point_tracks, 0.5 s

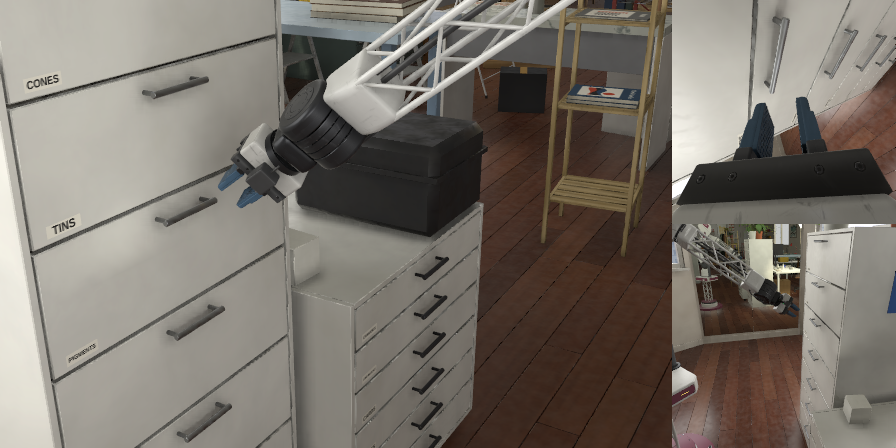R -146 -55 1274, -69 43 58, 68 65 33, 28. Camera 791, -1 -92 -38
0: (290.1, 147.6, 1.204)
1: (225.3, 175.4, 1.266)
2: (248.5, 196.9, 1.282)

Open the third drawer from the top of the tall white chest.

0: (272.3, 154.0, 1.242)
1: (216.2, 174.6, 1.318)
2: (232.2, 201.4, 1.319)
